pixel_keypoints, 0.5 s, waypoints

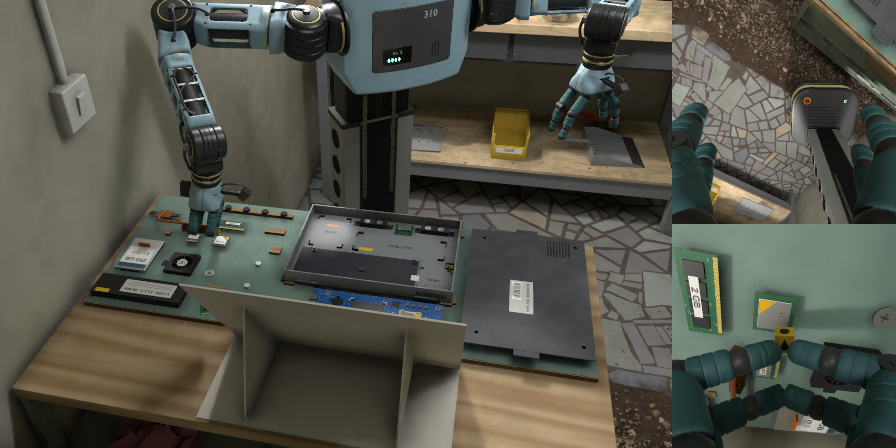R -278 17 1435, -11 78 61, -5 61 -79, 3, tips 19 -9 109, 19 10 109, -19 6 108, -19 -6 108. L 529 -214 1424, 3 80 60, -93 25 -27, 112, tips 19 66 131, 19 -66 131, -19 -66 131, -19 66 131. Base. Camera 925, -3 -80 -60

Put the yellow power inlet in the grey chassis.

R470449469467514470466522473t500506497i500491494m500494496r500506495 L756271500719358500770340500 B500500500
